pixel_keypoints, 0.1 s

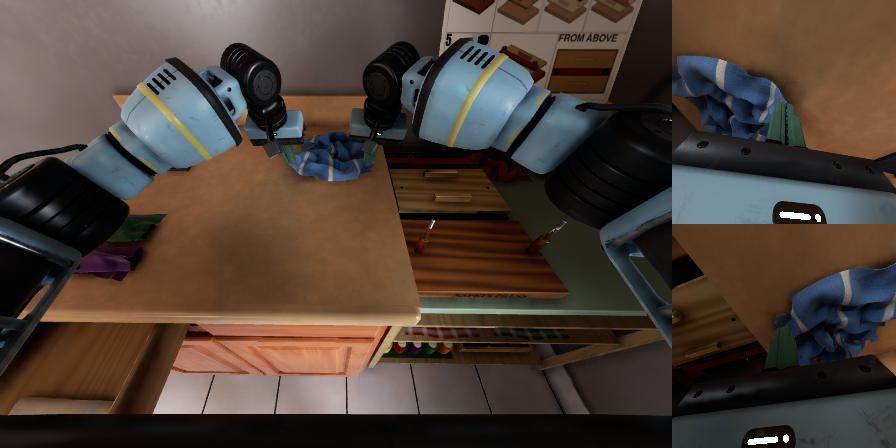R 81 -165 555, -4 35 94, -99 -10 0, 0. L -114 -162 551, 10 36 93, -99 0 11, 1. Base. Head 0 49. Camera 1259, 0 -66 -75

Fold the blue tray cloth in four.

R542342501539400501525398501 L433343499449401499454400500 E501500
